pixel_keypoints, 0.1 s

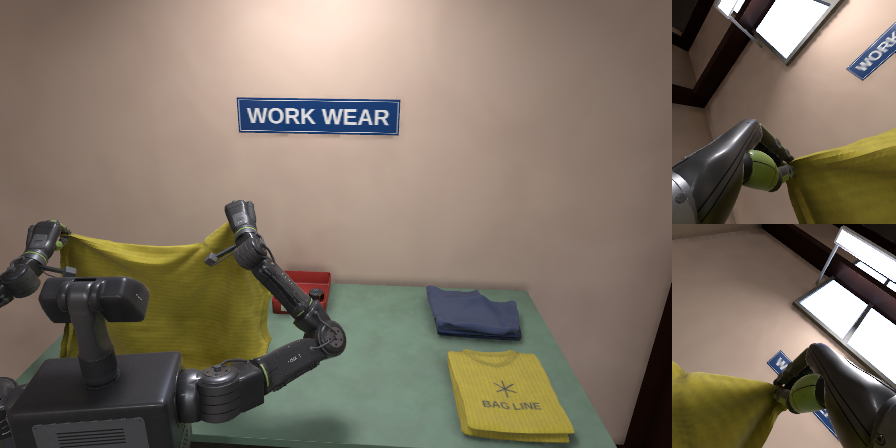R -282 -24 1404, -11 -3 99, -33 -94 -6, 0, tips 15 38 125, 22 52 126, 3 50 126, -12 47 122, -28 49 110. L -760 29 1373, -10 -2 99, -4 100 2, 0, tips 15 -36 125, 21 -52 126, 1 -50 127, -13 -47 122, -27 -49 110. Base. Camera 994, 0 -93 -37

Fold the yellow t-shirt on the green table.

R398488520404495518401485519t504534483i497480491m502490494l500501500 L214517522234522520236513520t504466484i498520491m503511494r500499500l500500500 B500500500
